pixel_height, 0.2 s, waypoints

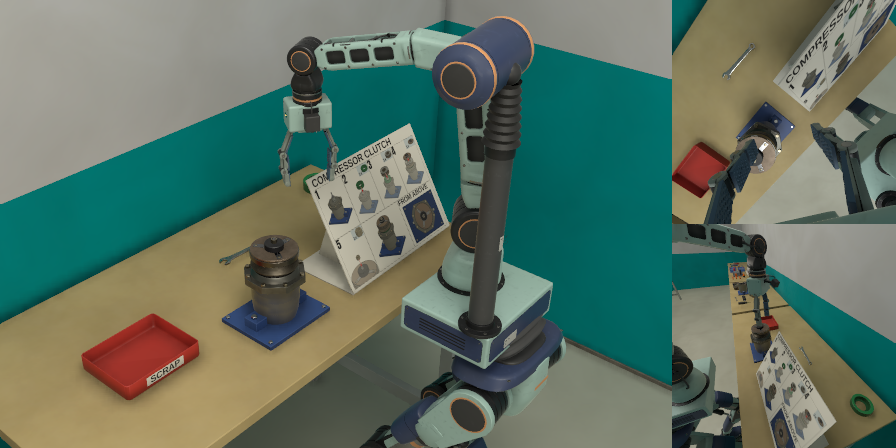R -54 935 1748, 1 100 0, 97 -1 26, 88. Base. Camera 1259, 0 52 85, 100 -1 0

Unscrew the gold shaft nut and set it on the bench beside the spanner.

R300181318500537500460 B500500500
